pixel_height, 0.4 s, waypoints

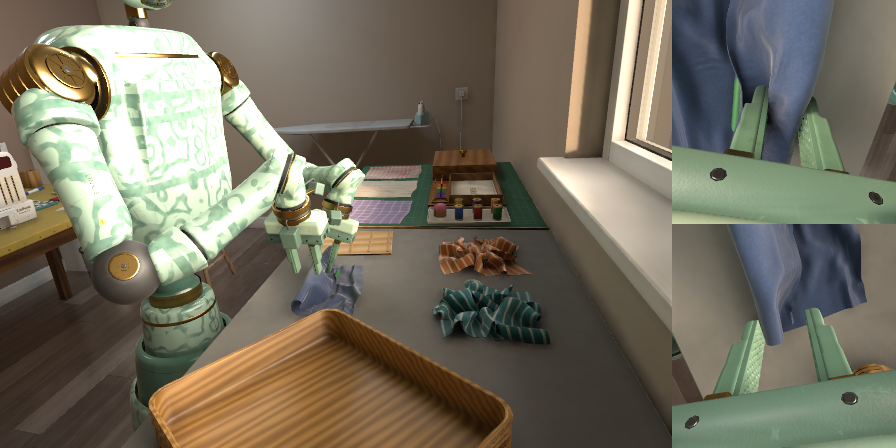R -87 356 789, 8 97 25, 95 0 -30, 35. L -66 418 929, -32 94 -12, -92 -28 28, 23. Base. Camera 454, -3 33 95, 100 8 0

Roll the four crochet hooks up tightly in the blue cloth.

R306265098 L318265032493500478498 B500500500
